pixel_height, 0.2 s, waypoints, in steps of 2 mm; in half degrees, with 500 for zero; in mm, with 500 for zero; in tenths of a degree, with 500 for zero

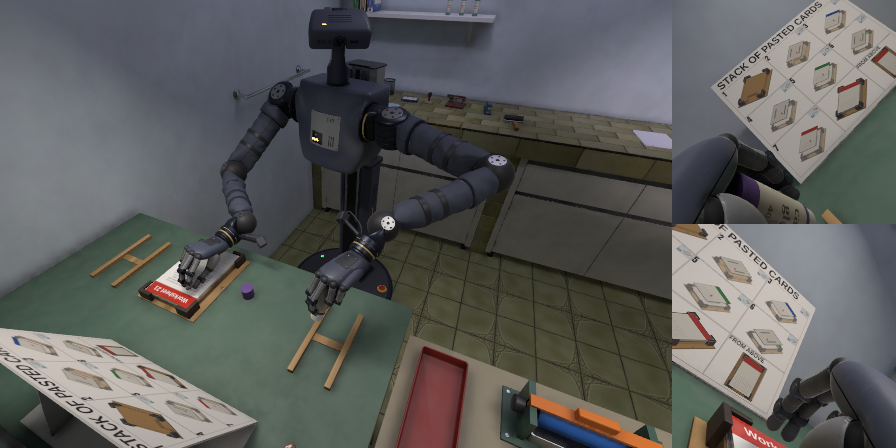R -375 636 565, -40 69 -60, -38 -72 -58, 12, tips 16 34 124, 24 61 125, 6 61 125, -10 40 66, -21 39 59. L -30 563 440, -31 90 -31, 64 44 63, 23, tips 15 -28 124, 24 -65 125, 7 -67 126, -10 -43 57, -22 -41 52. Base. Camera 1506, 0 61 79, 100 -1 0

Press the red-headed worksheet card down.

R174277432501500500513t497487502i501500500m500500500r500500500l500500500 L319305471500500500485t501491498i499505499m500505498r500500501l501501501 B500500500
